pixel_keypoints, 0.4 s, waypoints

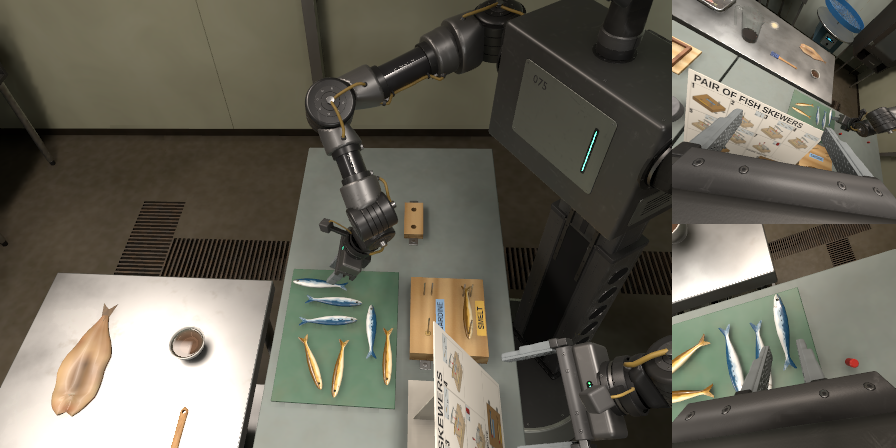R -6 116 1330, -41 52 75, 15 -77 62, 35. L 250 241 748, -70 34 63, -5 -90 43, 110. Base. Camera 1164, -8 -63 -77

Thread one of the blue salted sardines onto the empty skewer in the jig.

R494534511471584509475556509 L771744500 B500500500
